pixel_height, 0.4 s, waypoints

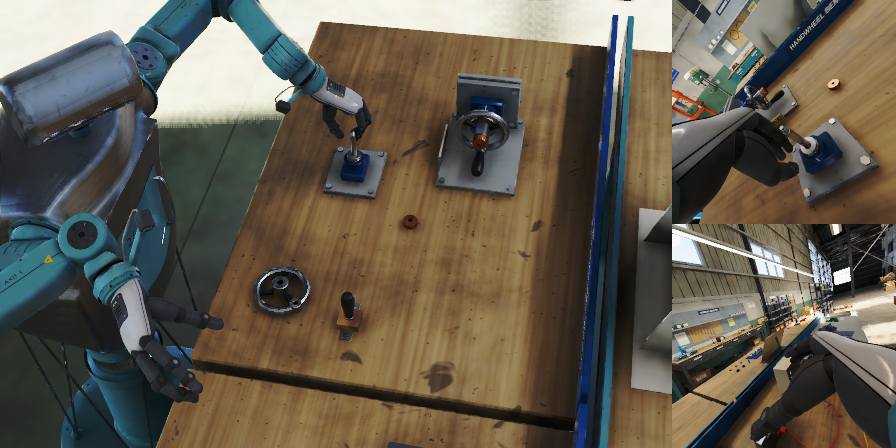R -243 1066 723, 84 49 -21, -14 -18 -97, 96, tips 15 -12 123, 21 106 124, 4 106 125. L -72 1414 1487, 3 100 4, -99 3 10, 14, tips 14 -32 124, 21 -62 125, 4 -60 124. Base. Camera 1507, -5 75 66, 100 7 0

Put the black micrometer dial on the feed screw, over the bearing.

R203354440 L332103080517546496542t501523500i502477500m502476500 B500500500
